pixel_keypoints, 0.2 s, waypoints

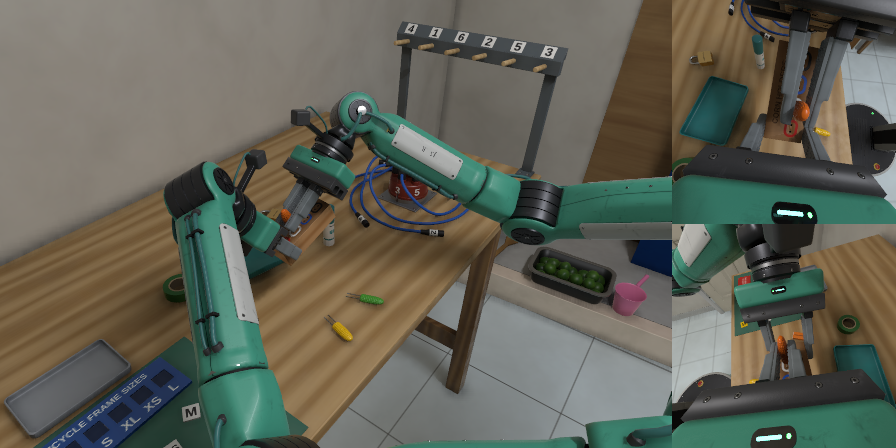R -78 -5 798, -52 85 -10, -73 -38 56, 12. L -91 35 823, 44 36 83, 73 39 -56, 49. Camera 648, 0 -82 -57

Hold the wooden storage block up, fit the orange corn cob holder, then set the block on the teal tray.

R487394486452490490444482482 L403491500457541503434518497
